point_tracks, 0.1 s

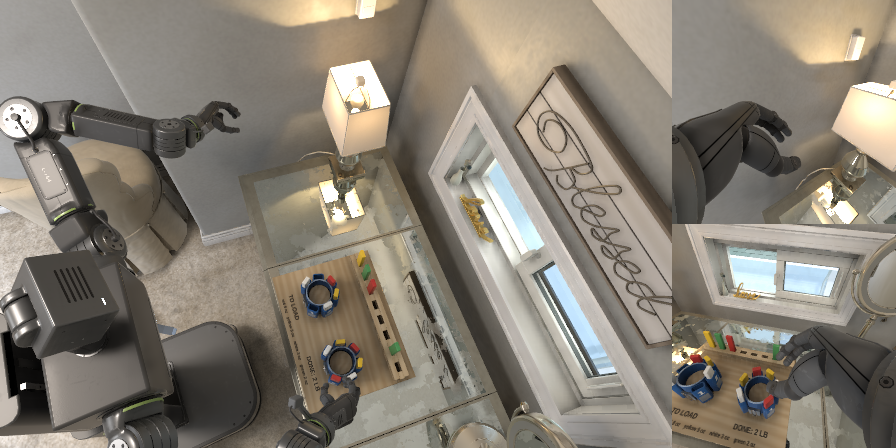R 1 359 932, -15 -18 97, 98 -13 12, 30, tips 13 18 105, 20 61 106, 5 61 105, -8 34 56, -18 33 50. L -260 -263 1082, 63 13 76, 12 96 -26, 30, tips 13 -19 105, 20 -61 105, 5 -61 105, -8 -34 56, -18 -33 50. Base. Camera 2045, 6 -42 -91
0: (344.4, 418.4, 0.815)
1: (324.1, 386.4, 0.929)
2: (346.4, 382.3, 0.935)
3: (0.013, 0.018, 0.105)
4: (0.020, 0.061, 0.106)
5: (0.005, 0.061, 0.105)
6: (-0.008, 0.034, 0.056)
7: (-0.018, 0.033, 0.050)
10: (192.9, 105.3, 0.990)
11: (234.9, 129.8, 1.075)
12: (233.7, 112.7, 1.089)
13: (0.013, -0.019, 0.105)
14: (0.020, -0.061, 0.105)
15: (0.005, -0.061, 0.105)
16: (-0.008, -0.034, 0.056)
17: (-0.018, -0.033, 0.050)
base: (0.000, 0.000, 0.000)

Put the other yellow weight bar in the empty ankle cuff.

0: (344.5, 418.3, 0.815)
1: (324.2, 386.3, 0.929)
2: (346.5, 382.2, 0.935)
7: (-0.017, 0.033, 0.050)
10: (214.5, 109.1, 1.056)
11: (248.0, 141.6, 1.132)
12: (250.7, 126.7, 1.153)
13: (0.013, -0.018, 0.105)
14: (0.019, -0.061, 0.106)
15: (0.005, -0.060, 0.106)
16: (-0.009, -0.034, 0.056)
17: (-0.018, -0.033, 0.051)
